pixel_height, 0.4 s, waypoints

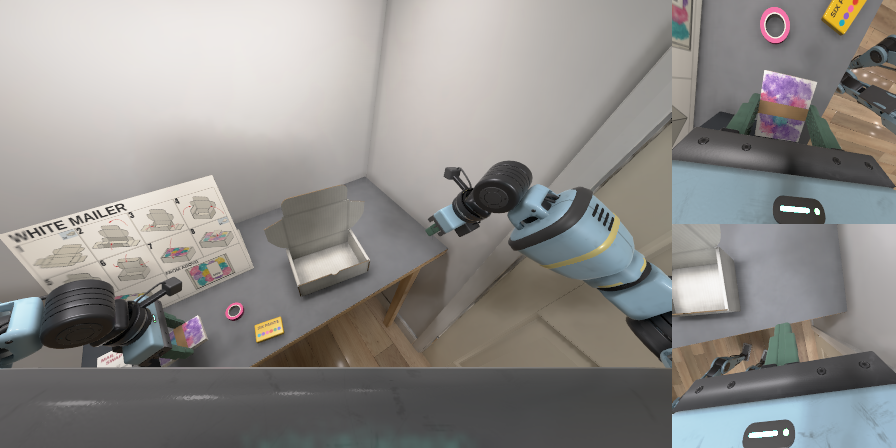R 247 434 381, -20 92 33, 86 0 51, 0. L -338 528 151, 14 98 12, 61 1 -79, 63. Base. Head 0 47. Camera 618, 0 73 68, 100 0 0

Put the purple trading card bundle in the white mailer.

R431230185500500500501 L212311116499473500495 B500500500
